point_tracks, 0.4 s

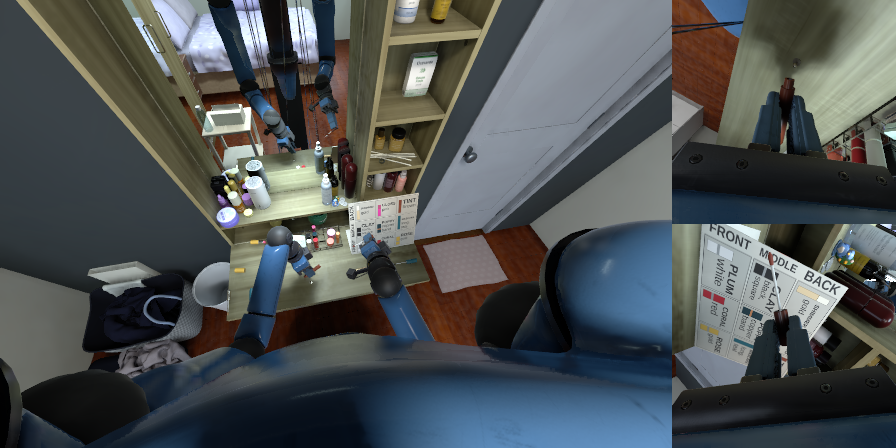R 115 53 773, -5 -42 90, -64 -68 -35, 13. L -98 178 842, 32 60 73, -43 -59 68, 13. Base. Camera 893, 0 -53 -85
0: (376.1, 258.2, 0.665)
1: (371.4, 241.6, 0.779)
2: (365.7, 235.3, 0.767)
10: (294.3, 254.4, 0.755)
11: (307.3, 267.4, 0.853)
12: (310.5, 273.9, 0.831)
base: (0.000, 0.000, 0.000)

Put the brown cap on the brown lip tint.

0: (376.1, 258.2, 0.665)
1: (370.3, 240.4, 0.777)
2: (366.8, 236.5, 0.770)
10: (298.6, 248.9, 0.760)
11: (313.5, 265.7, 0.846)
12: (317.2, 267.4, 0.833)
